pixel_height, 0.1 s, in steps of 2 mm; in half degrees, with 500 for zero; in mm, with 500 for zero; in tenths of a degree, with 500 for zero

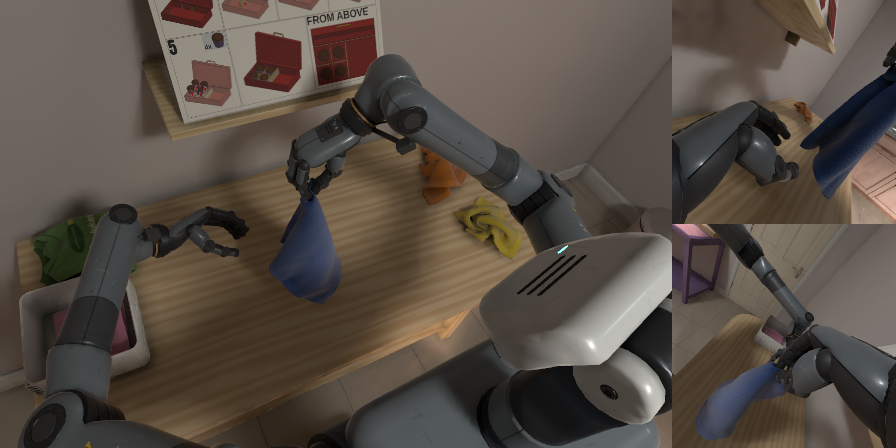R 20 600 503, -7 100 -4, -94 -8 -33, 0, tips 19 45 121, 25 59 124, 6 56 123, -13 53 121. L -128 785 506, 89 44 -15, -17 1 -99, 38, tips 17 -20 123, 26 -74 125, 6 -74 125, -15 -75 121. Base. Camera 1757, 8 81 58, 100 -10 0

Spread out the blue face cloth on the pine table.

R313187578500500500500t503526485i498479491m500492496r500500500 L244235485500503500498t500497500i500502500m500501500r500501500 B500500500
